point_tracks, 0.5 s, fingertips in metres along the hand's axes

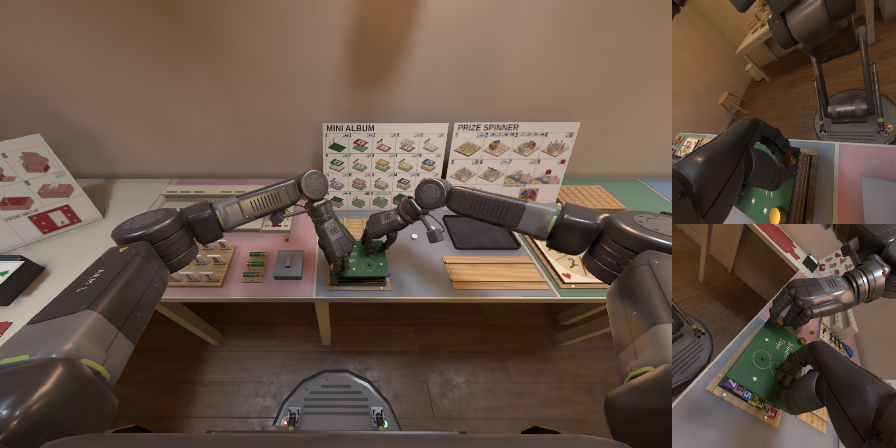R 117 72 640, 0 66 75, -100 0 0, 8, tips 16 36 124, 23 59 125, 7 58 125, -10 40 66, -22 39 59. L -6 109 604, 1 66 75, -60 -59 53, 9, tips 16 -35 124, 24 -61 126, 5 -58 125, -10 -43 56, -22 -42 51. Base. Head 0 47. Camera 603, 0 -66 -75
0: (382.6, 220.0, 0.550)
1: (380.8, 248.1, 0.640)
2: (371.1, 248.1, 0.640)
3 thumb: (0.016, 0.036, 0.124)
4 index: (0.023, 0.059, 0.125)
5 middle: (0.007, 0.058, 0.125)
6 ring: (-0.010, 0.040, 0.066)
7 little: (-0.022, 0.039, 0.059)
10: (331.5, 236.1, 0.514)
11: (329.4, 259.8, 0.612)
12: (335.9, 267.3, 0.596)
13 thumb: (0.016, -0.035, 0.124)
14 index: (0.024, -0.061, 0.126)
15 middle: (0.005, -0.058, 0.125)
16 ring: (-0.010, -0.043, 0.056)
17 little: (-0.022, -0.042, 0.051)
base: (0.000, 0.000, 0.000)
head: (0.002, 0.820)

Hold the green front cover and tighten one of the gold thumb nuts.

0: (382.0, 221.4, 0.552)
1: (380.1, 249.3, 0.642)
2: (370.7, 249.3, 0.642)
3 thumb: (0.014, 0.037, 0.124)
4 index: (0.024, 0.059, 0.126)
5 middle: (0.007, 0.059, 0.125)
7 little: (-0.021, 0.039, 0.059)
10: (330.0, 236.3, 0.513)
11: (328.9, 261.4, 0.608)
12: (333.1, 266.7, 0.597)
13 thumb: (0.014, -0.038, 0.122)
14 index: (0.024, -0.057, 0.124)
15 middle: (0.005, -0.056, 0.125)
16 ring: (-0.010, -0.042, 0.056)
17 little: (-0.021, -0.042, 0.051)
